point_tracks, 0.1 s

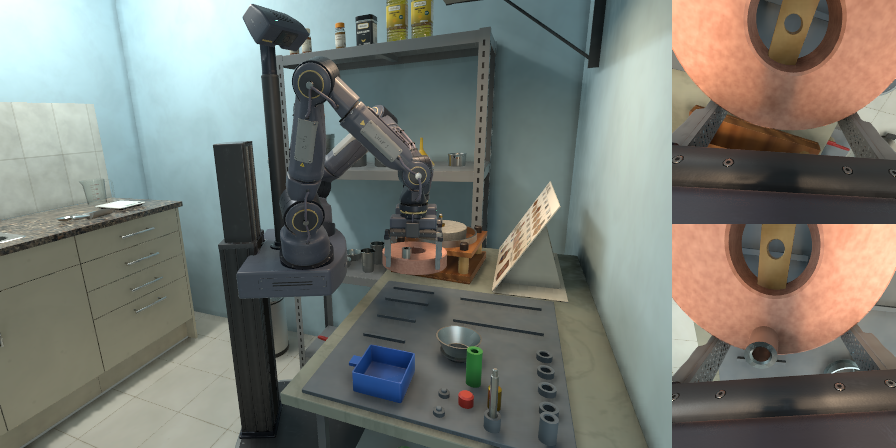R 193 98 991, 3 97 22, 97 2 -24, 110. L 229 63 1130, 5 96 29, -97 -2 24, 110. Base. Camera 503, -5 -97 -25
0: (412.4, 215.3, 0.964)
1: (385.9, 260.7, 1.006)
2: (438.4, 263.2, 0.975)
10: (415.2, 204.6, 1.095)
11: (392.0, 244.3, 1.146)
12: (438.2, 245.9, 1.114)
base: (0.000, 0.000, 0.000)

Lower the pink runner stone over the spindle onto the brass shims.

0: (416.9, 202.4, 1.001)
1: (391.9, 246.6, 1.047)
2: (442.5, 247.9, 1.015)
10: (419.2, 193.5, 1.111)
11: (396.3, 233.7, 1.157)
12: (442.1, 234.8, 1.125)
